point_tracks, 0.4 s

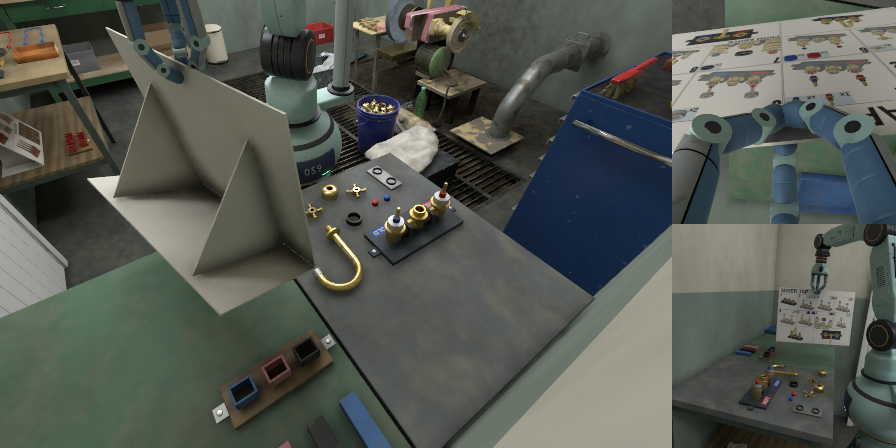R -208 -209 436, -1 70 72, 22 70 -68, 0, tips 0 -5 145, 6 2 145, -8 6 146. Base. Camera 600, 0 -69 -72
0: (145.1, -45.3, 0.350)
1: (182.8, 66.5, 0.443)
2: (181.2, 72.1, 0.429)
3: (0.000, -0.005, 0.145)
4: (0.006, 0.002, 0.145)
5: (-0.008, 0.006, 0.146)
base: (0.000, 0.000, 0.000)

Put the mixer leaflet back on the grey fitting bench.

0: (200.4, -50.9, 0.341)
1: (221.2, 61.3, 0.442)
2: (233.0, 73.6, 0.412)
3: (0.000, 0.017, 0.129)
4: (-0.023, -0.014, 0.119)
5: (0.022, -0.013, 0.120)
